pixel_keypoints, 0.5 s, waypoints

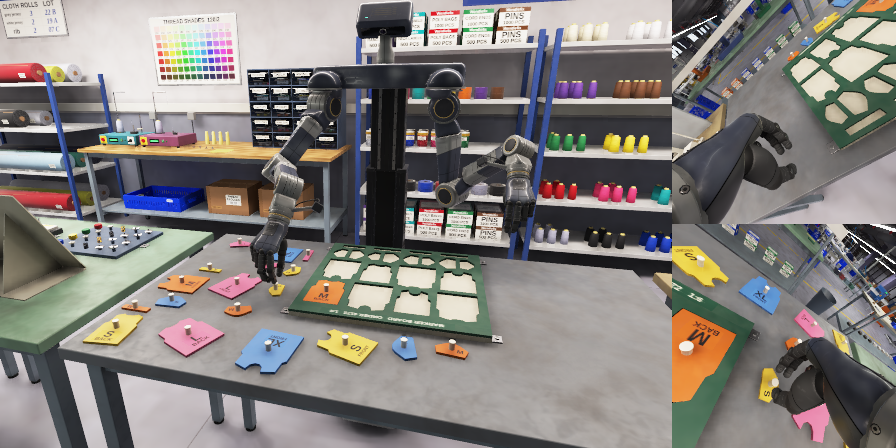R -158 133 1045, 2 94 33, -42 30 -85, 22, tips 15 28 124, 24 65 125, 7 65 125, -10 40 66, -22 39 59. L 502 6 1168, 1 94 33, 26 -32 91, 21, tips 15 -28 125, 23 -65 125, 6 -65 125, -10 -41 66, -21 -39 60. Base. Camera 513, -1 -94 -33

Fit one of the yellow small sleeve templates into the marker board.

R437524506443584503436592510t500504500i500494500m500495500r500500499l500500500 L676442500670499497672504503t500499499i500501500m500501500r500500500l501500500 B500500500
